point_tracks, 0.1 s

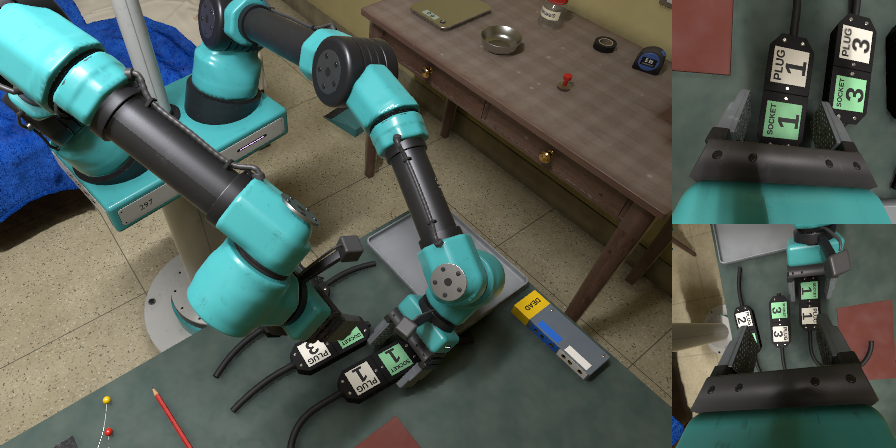R -12 111 710, 49 23 84, 58 63 -51, 73. L 93 219 846, -60 73 33, -51 -66 55, 74. Camera 1621, 0 -64 -77
0: (274.3, 294.4, 0.609)
1: (307.4, 280.9, 0.733)
2: (346.6, 329.3, 0.686)
10: (441.5, 307.6, 0.807)
11: (376.4, 334.9, 0.872)
12: (409.4, 381.8, 0.820)

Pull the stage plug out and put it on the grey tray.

0: (274.3, 294.5, 0.609)
1: (307.4, 281.0, 0.733)
2: (346.7, 329.4, 0.686)
10: (440.2, 309.6, 0.811)
11: (375.5, 336.7, 0.876)
12: (408.4, 383.4, 0.824)
